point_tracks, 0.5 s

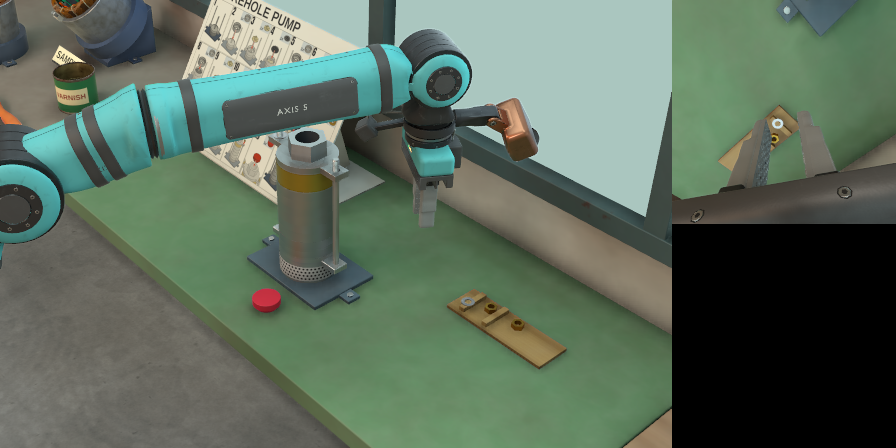R 124 -17 1454, -1 82 57, -17 -56 81, 26. Camera 1779, 0 -82 -57
0: (427.2, 137.4, 1.386)
1: (426.3, 219.9, 1.435)
2: (418.7, 202.2, 1.472)

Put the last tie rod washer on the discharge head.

0: (463.9, 185.2, 1.415)
1: (457.9, 264.4, 1.465)
2: (457.5, 245.8, 1.502)
